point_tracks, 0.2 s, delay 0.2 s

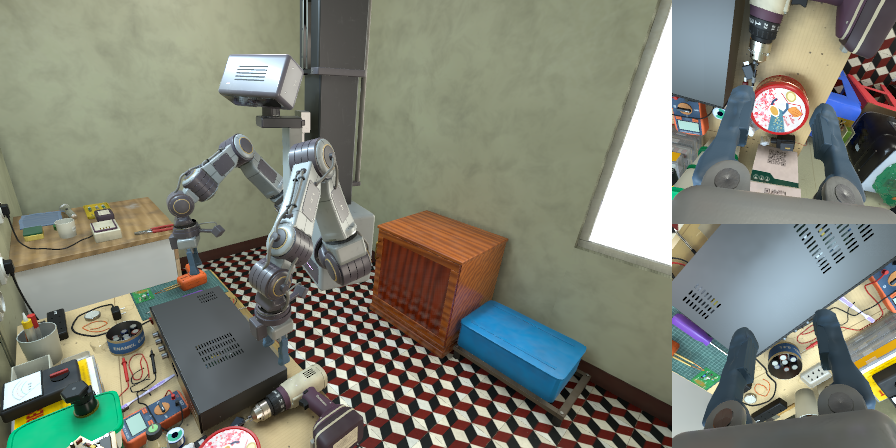R -390 115 943, 8 94 34, 25 31 -92, 45. L -124 258 705, -3 89 46, 65 37 -67, 45. Base. Camera 758, 4 -92 -38
0: (184.5, 223.7, 0.903)
1: (195.8, 259.6, 0.973)
2: (192.8, 269.5, 0.913)
10: (271.6, 302.3, 0.650)
11: (283.5, 357.5, 0.683)
12: (266.9, 338.2, 0.727)
base: (0.000, 0.000, 0.000)

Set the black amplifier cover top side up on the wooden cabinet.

0: (173.8, 230.7, 1.002)
1: (194.7, 264.3, 1.055)
2: (182.0, 272.1, 0.993)
10: (261.6, 322.0, 0.660)
11: (277.8, 361.4, 0.726)
12: (250.6, 351.0, 0.739)
